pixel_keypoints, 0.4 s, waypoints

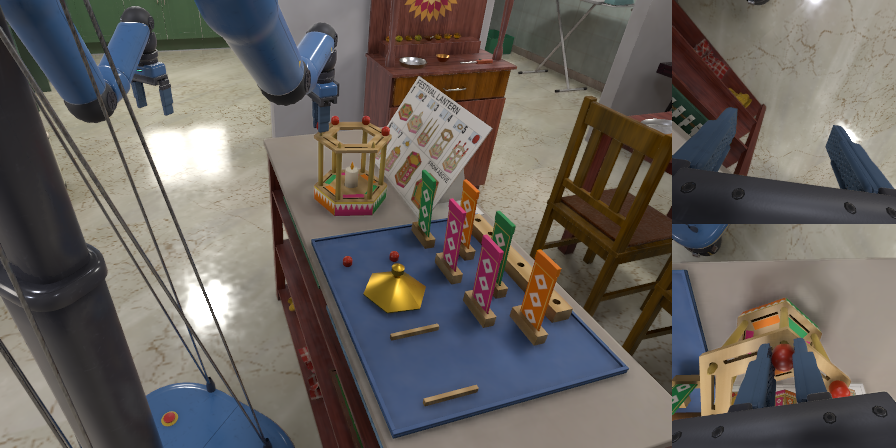R -41 -269 1248, -3 82 58, -44 -53 73, 22. L -515 -334 1305, -3 82 57, -87 -30 38, 94. Base. Camera 1535, 3 -82 -57

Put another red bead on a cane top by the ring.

R484293506486362508482354503 L311259500 B500500500
